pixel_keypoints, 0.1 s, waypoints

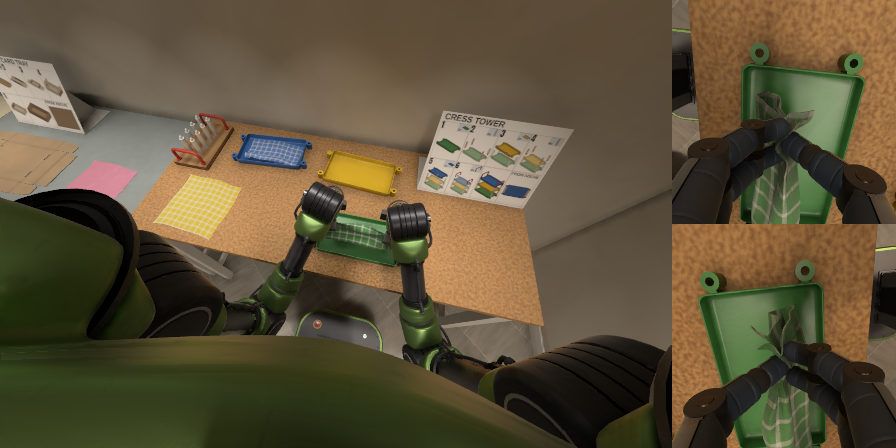R 166 37 703, 0 46 89, -24 86 -44, 0, tips 0 -6 145, 12 8 147, -12 8 148. L -13 -4 723, 0 46 89, 22 -87 45, 0, tips 0 6 145, 12 -5 146, -12 -5 147. Base. Camera 775, 0 -46 -89

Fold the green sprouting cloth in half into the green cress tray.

R562489486552513488551521488t500533477i500474486m500471483 L493467486495495487493503486t500469479i500524486m500527484 B500500500
